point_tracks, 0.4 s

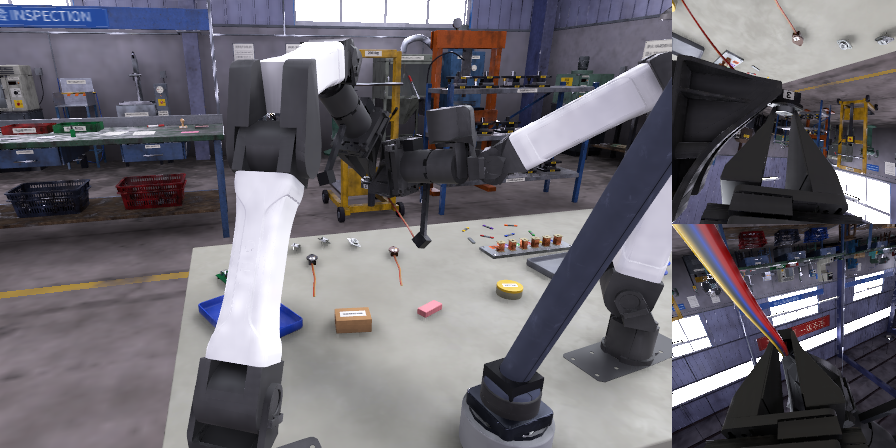R 78 -68 836, -66 -10 74, -74 27 -62, 16. L 60 -98 836, 46 49 75, -77 -20 60, 18. Camera 1233, -1 -94 -33
0: (425.3, 190.5, 0.747)
1: (381.2, 186.0, 0.848)
2: (368.7, 190.1, 0.825)
10: (338.1, 133.5, 0.747)
11: (357.9, 171.8, 0.848)
12: (373.8, 174.4, 0.825)

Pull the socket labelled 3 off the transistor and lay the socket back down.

0: (425.3, 190.5, 0.747)
1: (380.4, 186.3, 0.846)
2: (369.6, 189.8, 0.827)
10: (338.1, 133.5, 0.746)
11: (358.9, 171.9, 0.846)
12: (372.8, 174.2, 0.826)
